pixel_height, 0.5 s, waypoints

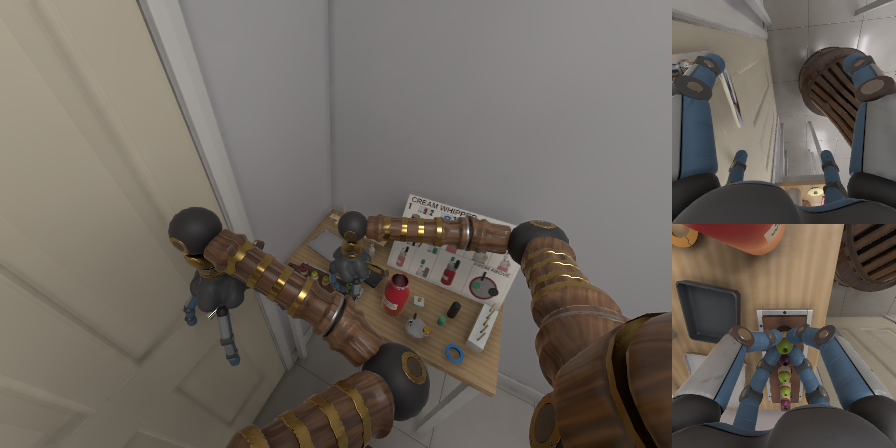R 45 752 495, 0 100 0, -96 0 -27, 18, tips 0 -17 179, 19 -1 179, 1 20 179, -19 0 179. L -241 590 313, 0 100 0, 98 0 19, 195, tips 0 110 179, 110 0 179, 0 -110 179, -110 0 179. Base. Camera 811, 0 68 73, 100 0 0

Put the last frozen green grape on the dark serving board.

R348288040500500500486t500509496i489499494m501487493r513500494 L238311221 B500500500
